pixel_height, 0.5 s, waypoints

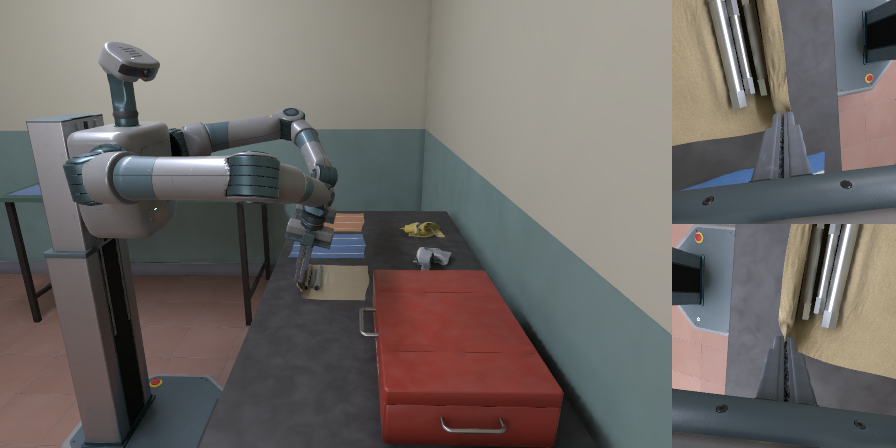R -112 566 1223, -24 97 6, 97 25 -4, 2. L -104 566 1424, -25 97 -4, -97 -25 4, 2. Base. Camera 625, 0 31 95, 100 1 0

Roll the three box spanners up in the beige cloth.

R304277058500500516498 L310251057501500516498 B500500500
